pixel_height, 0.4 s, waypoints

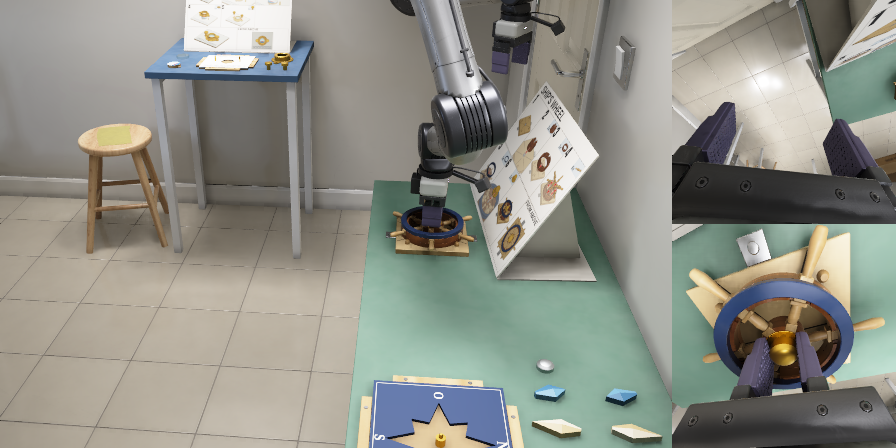R 201 720 1326, 0 100 0, -20 0 -98, 27. L 413 491 1670, 0 100 -1, -62 -1 -79, 94. Base. Camera 770, 0 49 87, 100 0 0

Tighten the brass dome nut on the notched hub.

R431216049500604500473 L509062279 B500500500
